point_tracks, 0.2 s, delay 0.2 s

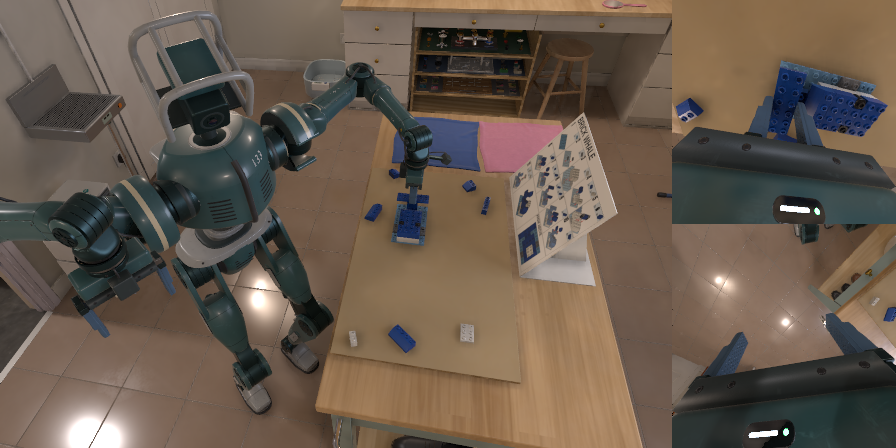R -337 141 770, 5 70 71, 74 -51 45, 110. L 235 -86 1383, 6 70 71, -20 71 -68, 31. Base. Camera 1008, -5 -70 -71
0: (107.0, 261.0, 0.685)
1: (98.9, 330.0, 0.741)
2: (170.4, 284.5, 0.800)
10: (415.1, 163.3, 1.297)
11: (411.6, 200.2, 1.366)
12: (413.1, 189.1, 1.400)
base: (0.000, 0.000, 0.000)

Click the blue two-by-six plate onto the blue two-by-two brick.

0: (107.1, 261.0, 0.685)
1: (99.0, 329.9, 0.741)
2: (170.5, 284.5, 0.800)
10: (415.0, 166.6, 1.306)
11: (411.8, 199.7, 1.384)
12: (412.4, 195.3, 1.398)
